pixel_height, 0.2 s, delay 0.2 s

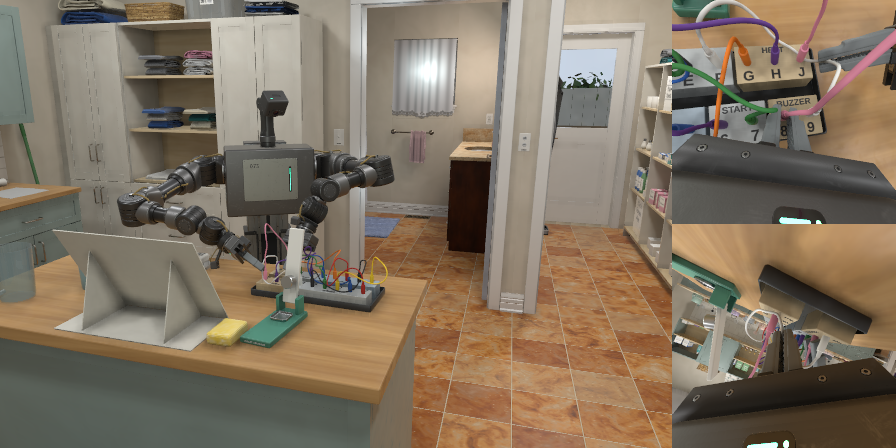R -239 556 1610, 80 47 -38, 6 57 82, 3. L -154 569 1648, -38 79 -48, -77 1 63, 10. Base. Camera 631, 0 25 97, 100 0 0

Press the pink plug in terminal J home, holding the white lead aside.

R257266073500500501501 L288267059500500500490 B500500500
